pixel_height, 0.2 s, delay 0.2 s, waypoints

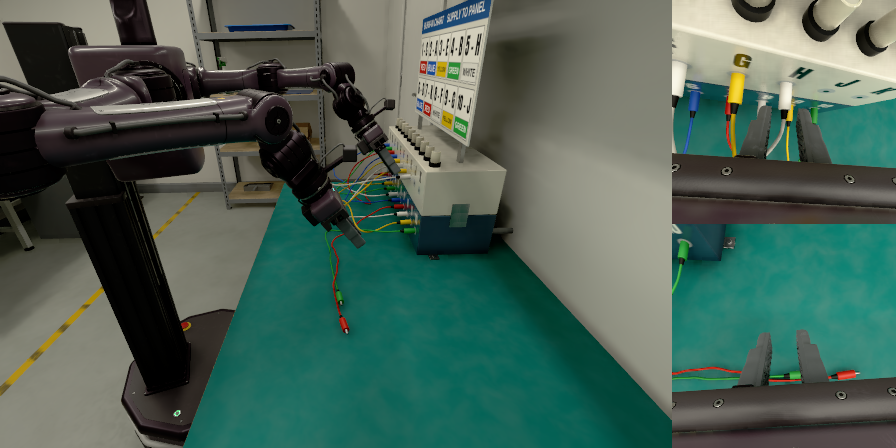R 32 310 543, 57 82 10, 16 0 -99, 23. L 150 270 833, 57 78 -25, 0 -31 -95, 24. Base. Camera 449, -1 46 89, 100 2 0

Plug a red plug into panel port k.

R355236140 L381164191500500500500 B500500500
